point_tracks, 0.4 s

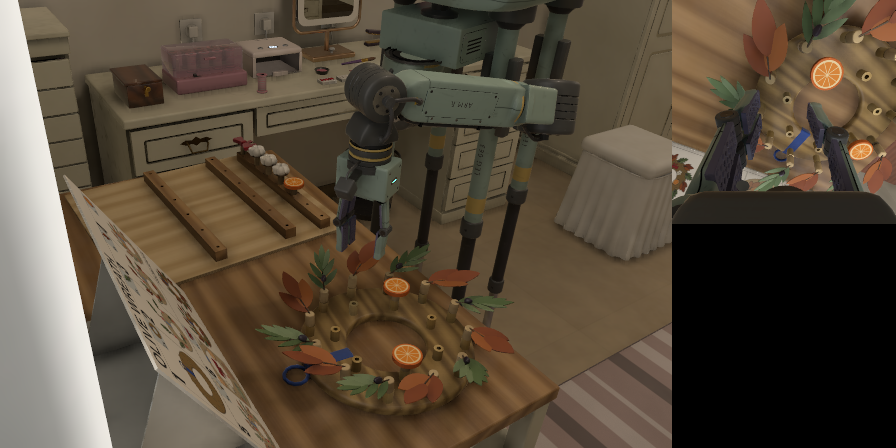R 43 28 973, -5 86 51, 87 29 -41, 47. Base. Camera 672, 5 -85 -52
0: (367.4, 172.9, 0.912)
1: (343.4, 234.4, 0.987)
2: (380.8, 247.2, 0.959)
base: (0.000, 0.000, 0.000)

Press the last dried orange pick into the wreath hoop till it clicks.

0: (338.5, 141.8, 1.007)
1: (325.1, 196.7, 1.093)
2: (345.4, 213.8, 1.045)
